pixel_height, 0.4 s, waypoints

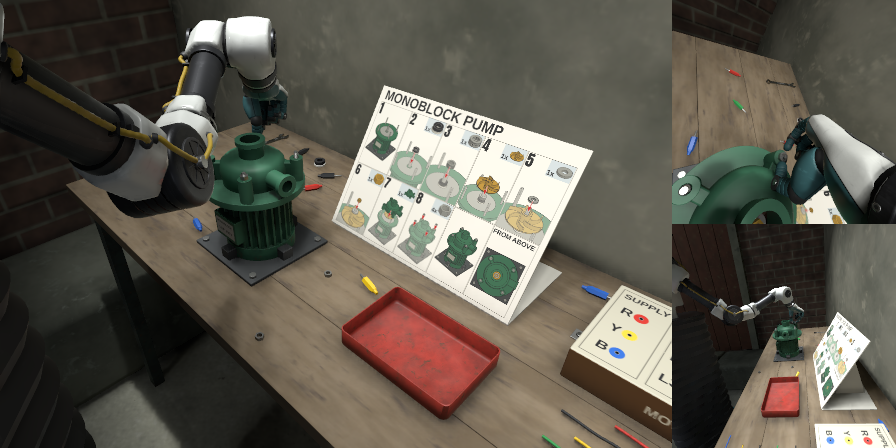R -151 401 877, 0 100 -9, -2 9 100, 9, tips 18 29 106, 18 63 107, 6 44 65, -10 42 57, -22 41 51. Base. Camera 592, -1 57 82, 100 1 0

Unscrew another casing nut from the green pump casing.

R259139191499607490493t500505500i500496500m500499510r500499509l501498508 B500500500
